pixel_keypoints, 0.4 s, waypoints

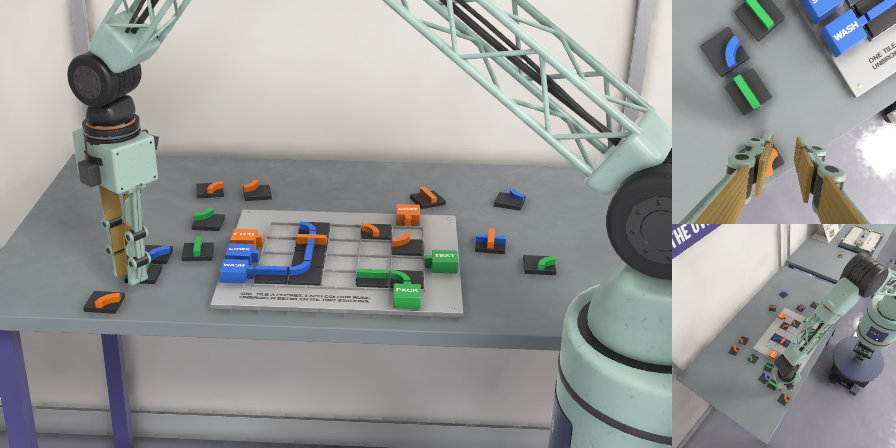R -350 70 1745, 2 89 45, 70 31 -64, 31. Base. Camera 926, 0 -89 -45

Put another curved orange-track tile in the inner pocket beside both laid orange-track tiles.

R262481495263566496277584494 B500500500
